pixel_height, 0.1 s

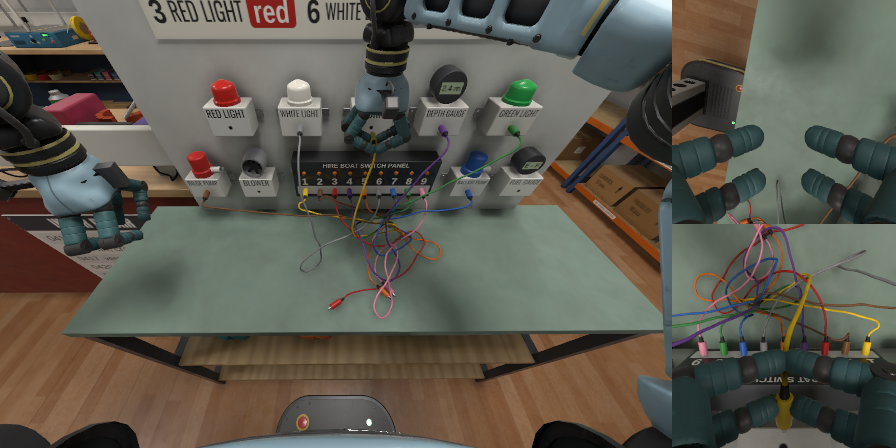R 73 229 391, 1 100 2, -100 1 -1, 0, tips 19 -5 109, 19 7 110, -19 11 108, -19 -11 108. L -326 282 230, 0 100 0, -27 0 96, 25, tips 19 21 109, 19 -21 109, -19 -21 109, -19 21 109. Base. Head 0 48. Camera 502, 0 75 67, 100 0 0

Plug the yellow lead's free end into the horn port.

R373151274501500500500t500509492i500487489m500489492r500511492 L133233221500500500501t500501500i500500500m500500500r500501500 B500500500 E500500
